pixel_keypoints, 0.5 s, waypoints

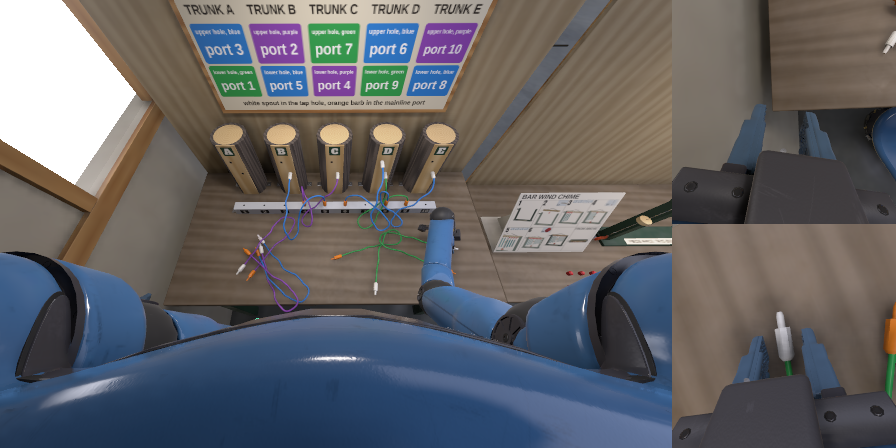R 474 93 936, 48 51 71, -24 86 -46, 36. L -548 201 618, -22 -5 97, 91 34 22, 36. Base. Head 0 62. Camera 1738, 0 -47 -88

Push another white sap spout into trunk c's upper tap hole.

R608511500612529491612535509 L266637500 B500500500
